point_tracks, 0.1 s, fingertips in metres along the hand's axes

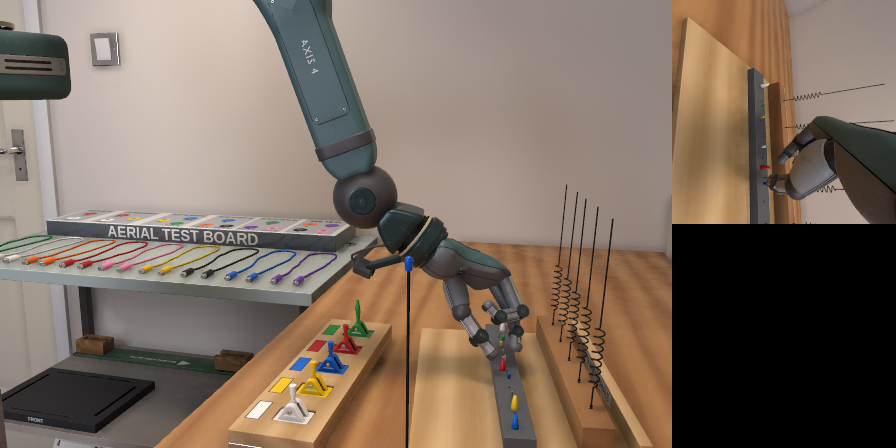R 195 141 771, 31 90 -30, 90 -17 40, 9, tips 15 30 124, 15 64 125, 7 44 74. Base. Camera 342, -1 -98 -19
0: (463.8, 249.3, 0.807)
1: (491.1, 346.0, 0.766)
2: (511.0, 339.9, 0.777)
3 thumb: (0.015, 0.030, 0.124)
4 index: (0.015, 0.064, 0.125)
5 middle: (0.007, 0.044, 0.074)
base: (0.000, 0.000, 0.000)

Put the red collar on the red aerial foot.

0: (463.4, 251.2, 0.808)
1: (491.2, 347.6, 0.767)
2: (510.1, 341.8, 0.778)
3 thumb: (0.015, 0.032, 0.124)
4 index: (0.015, 0.061, 0.125)
